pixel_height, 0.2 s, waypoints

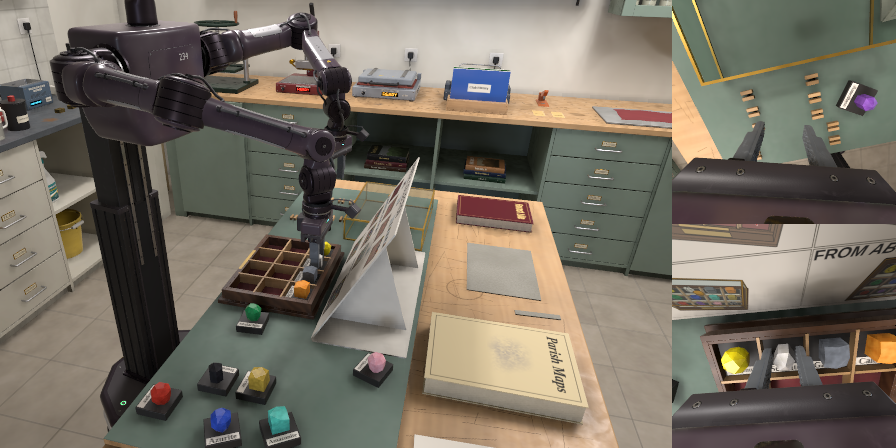R -32 615 1028, 0 100 0, -25 0 -97, 30. L 9 551 1404, 0 100 0, -54 0 -84, 50. Base. Camera 673, 1 45 89, 100 -2 0

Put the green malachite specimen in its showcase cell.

R316249085500495500520 L334176123
